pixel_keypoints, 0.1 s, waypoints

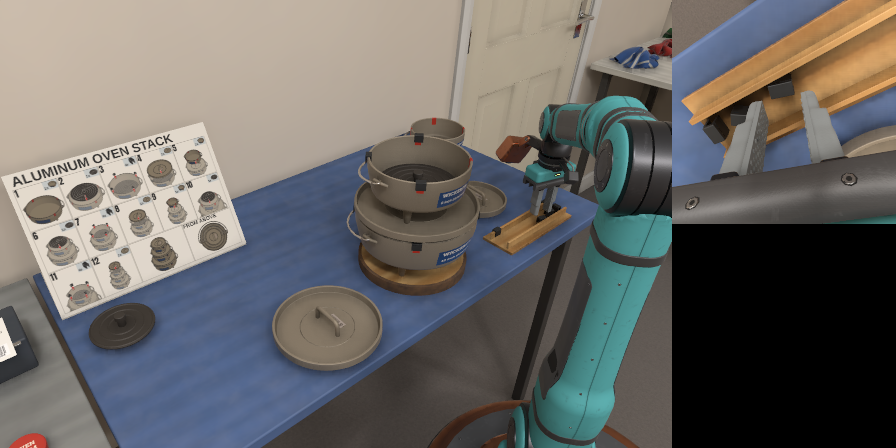R 508 -40 1314, 1 82 57, -93 22 -30, 29. Camera 762, -1 -82 -57

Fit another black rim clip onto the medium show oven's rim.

R712419506
